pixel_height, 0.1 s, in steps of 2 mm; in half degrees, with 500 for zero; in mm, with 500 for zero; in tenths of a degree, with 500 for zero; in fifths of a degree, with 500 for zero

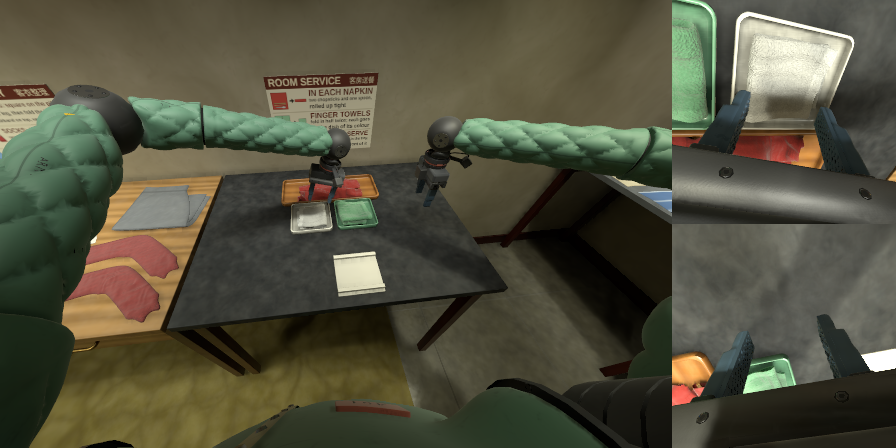R 287 473 576, 0 100 0, 11 0 -99, 59. L -58 517 622, -28 96 -3, -95 -28 -10, 61. Base. Head -7 46. Camera 1435, 0 72 69, 100 0 0

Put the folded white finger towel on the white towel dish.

R422195481 L317195464501500491504 E500500
